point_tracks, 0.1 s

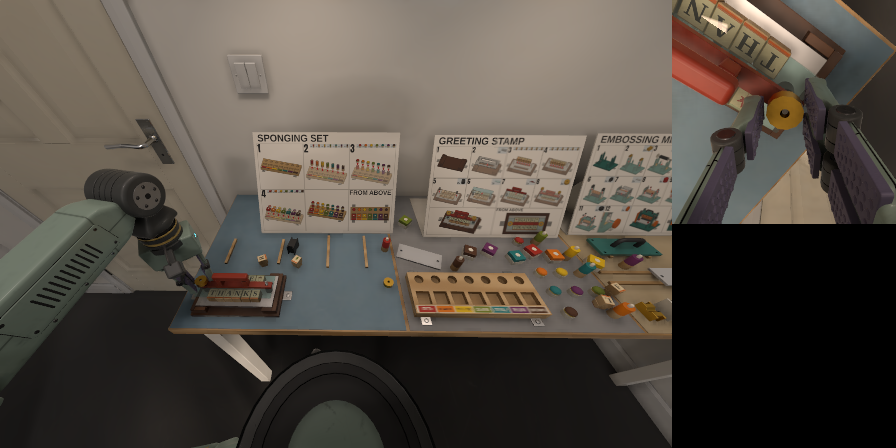R -315 124 516, 0 70 72, -84 40 -38, 28. Base. Head 0 46. Camera 540, 0 -70 -72
0: (170.7, 244.3, 0.430)
1: (209.3, 272.0, 0.525)
2: (186.9, 282.2, 0.507)
base: (0.000, 0.000, 0.000)
head: (-0.001, 0.799)

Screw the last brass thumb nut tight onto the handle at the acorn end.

0: (165.6, 237.1, 0.415)
1: (206.2, 267.0, 0.510)
2: (183.0, 277.4, 0.491)
